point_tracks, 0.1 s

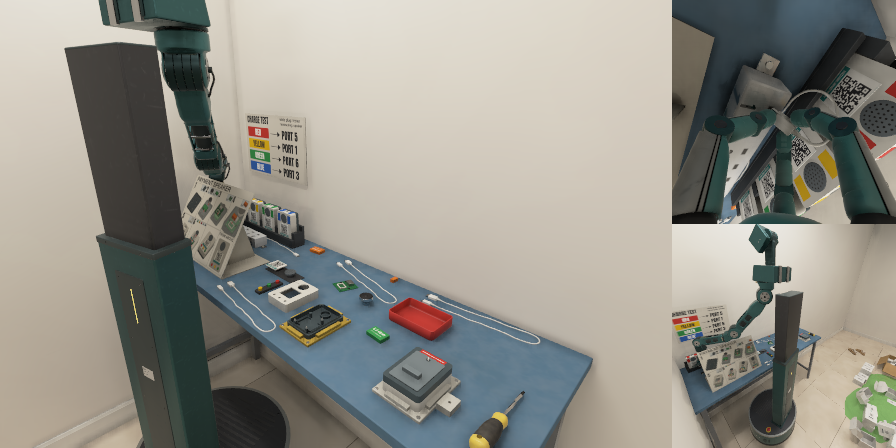R -445 -34 1651, 34 72 60, 63 -65 42, 19, tips 0 -19 152, 15 9 152, -15 8 152. Base. Camera 1404, 0 -94 -33
0: (218.4, 194.0, 1.579)
1: (229.6, 218.0, 1.643)
2: (236.2, 212.3, 1.660)
3: (0.000, -0.019, 0.152)
4: (0.015, 0.009, 0.152)
5: (-0.015, 0.008, 0.152)
base: (0.000, 0.000, 0.000)

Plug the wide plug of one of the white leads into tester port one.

0: (218.7, 195.1, 1.579)
1: (231.1, 217.9, 1.646)
2: (235.2, 214.4, 1.656)
3: (0.000, -0.019, 0.151)
4: (0.012, 0.007, 0.151)
5: (-0.011, 0.007, 0.150)
